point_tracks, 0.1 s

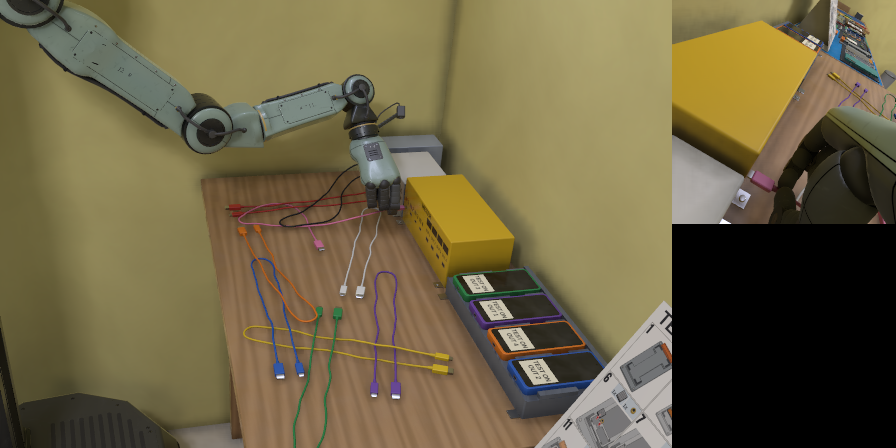R 112 -28 1677, 10 84 53, 23 50 -83, 0, tips 22 48 130, 25 63 132, 8 54 76, -14 52 67. Base. Camera 830, 5 -87 -49
0: (382.6, 161.3, 1.614)
1: (385.1, 207.9, 1.686)
2: (387.8, 212.4, 1.669)
3: (0.022, 0.048, 0.130)
4: (0.025, 0.063, 0.132)
5: (0.008, 0.054, 0.076)
6: (-0.014, 0.052, 0.067)
base: (0.000, 0.000, 0.000)

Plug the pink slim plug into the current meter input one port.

0: (383.4, 161.1, 1.614)
1: (386.0, 207.6, 1.686)
2: (388.7, 212.1, 1.670)
3: (0.026, 0.068, 0.116)
4: (0.030, 0.044, 0.117)
6: (-0.014, 0.051, 0.067)
